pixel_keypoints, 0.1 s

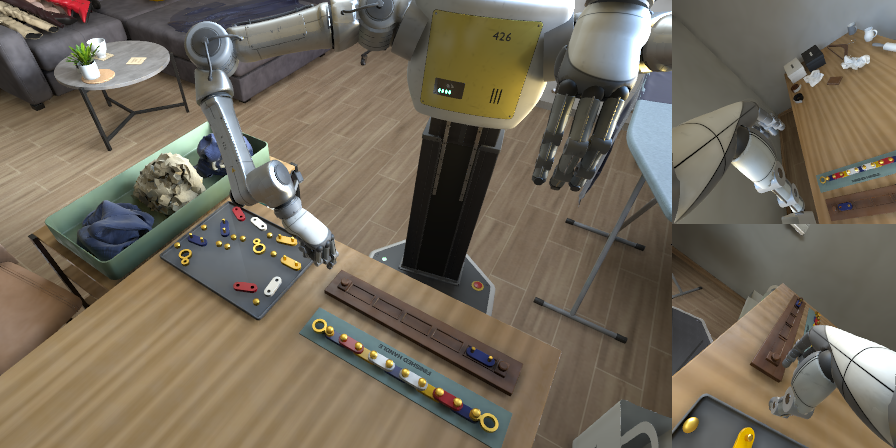R -44 84 1017, 1 71 70, 82 39 -41, 33, tips 13 16 134, 16 85 135, 7 47 80, -11 43 71. L 254 -94 488, 1 71 71, 37 -66 65, 104, tips 9 10 133, 25 -112 135, 6 -113 135, -11 -113 131. Base. Camera 863, -1 -71 -71

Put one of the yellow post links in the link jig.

R462488523458535520472545523t500500500i500500500m500500500r500500500 L757225500 B500500500
